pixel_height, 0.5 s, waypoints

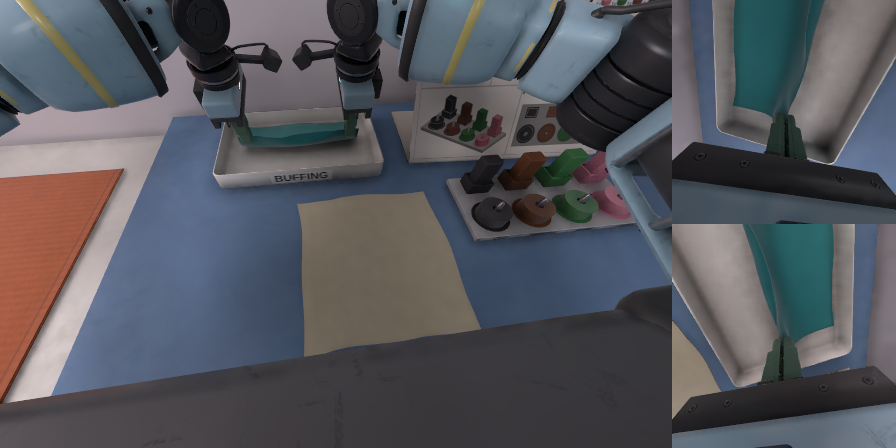R 28 305 437, -2 98 17, -11 -17 98, 2. L -182 306 415, -2 98 17, 10 17 -98, 2. Base. Camera 364, 0 84 55, 100 0 0

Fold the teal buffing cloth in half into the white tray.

R351155022481500498515 L248163022481500499515 B500500500
